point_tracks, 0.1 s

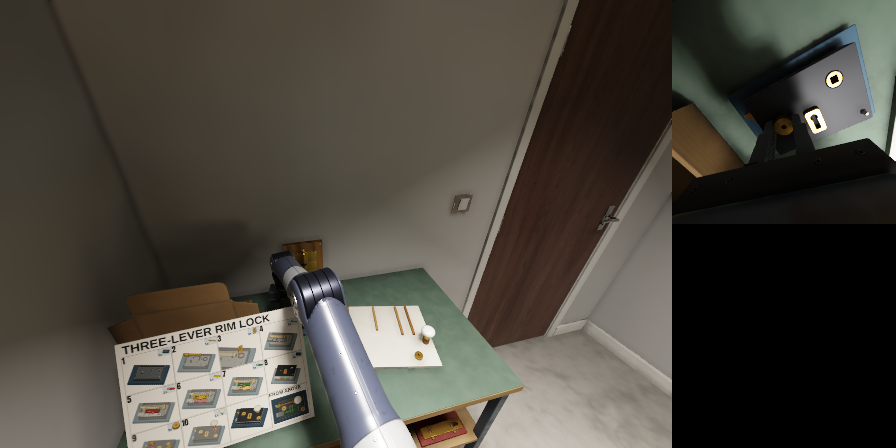R -172 323 915, 0 89 46, 100 -4 6, 24. Base. Camera 776, 0 -88 -47
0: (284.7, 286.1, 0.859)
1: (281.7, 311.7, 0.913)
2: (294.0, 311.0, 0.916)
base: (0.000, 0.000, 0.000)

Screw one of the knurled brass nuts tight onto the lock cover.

0: (284.8, 286.0, 0.860)
1: (284.0, 310.1, 0.920)
2: (291.9, 312.8, 0.909)
